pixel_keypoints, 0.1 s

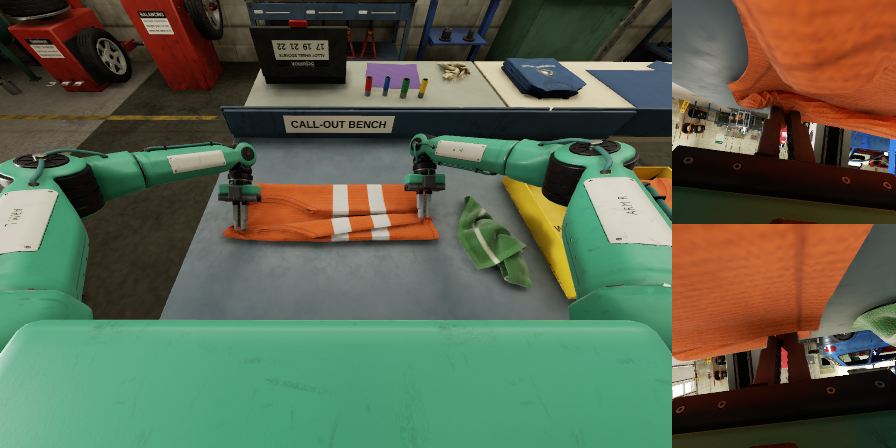R 274 -31 700, -1 100 3, 100 1 0, 8. L -287 5 674, -1 100 3, 100 1 0, 8. Base. Head 0 56. Camera 1397, 0 -56 -83

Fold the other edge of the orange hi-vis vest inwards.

R587426499584484500589484500 L404441500408501501401501500 B500500500
